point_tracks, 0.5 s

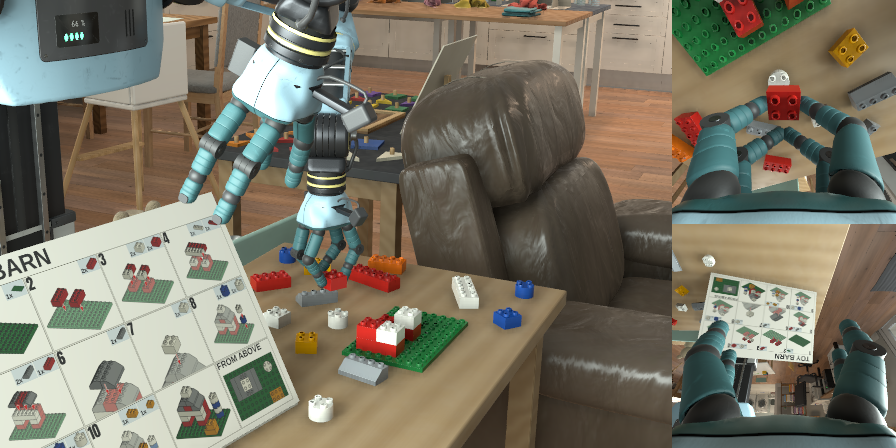R -85 -39 931, -36 82 44, -43 27 -86, 112, tips 19 -66 131, 19 66 131, -19 66 131, -19 -66 131. L -17 77 1554, -1 95 31, -80 18 -58, 25, tips 19 20 130, 19 -21 131, -19 -5 126, -19 5 126. Base. Camera 626, 1 -95 -30
0: (288.1, 66.3, 0.878)
1: (278.3, 165.2, 0.987)
2: (206.3, 198.6, 0.874)
3: (0.019, -0.066, 0.131)
4: (0.019, 0.066, 0.131)
5: (-0.019, 0.066, 0.131)
6: (-0.019, -0.066, 0.131)
10: (325.2, 198.4, 1.517)
11: (312.8, 275.1, 1.542)
12: (335.9, 269.2, 1.567)
13: (0.019, 0.020, 0.130)
14: (0.019, -0.021, 0.131)
15: (-0.019, -0.005, 0.126)
16: (-0.019, 0.005, 0.126)
base: (0.000, 0.000, 0.000)

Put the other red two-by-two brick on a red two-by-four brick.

0: (288.4, 66.6, 0.877)
1: (278.4, 165.4, 0.987)
2: (206.3, 198.9, 0.874)
10: (376.6, 210.5, 1.481)
11: (370.8, 289.1, 1.504)
12: (379.0, 282.8, 1.530)
13: (0.018, -0.001, 0.122)
14: (0.019, 0.012, 0.114)
15: (-0.019, 0.012, 0.116)
16: (-0.019, -0.012, 0.116)
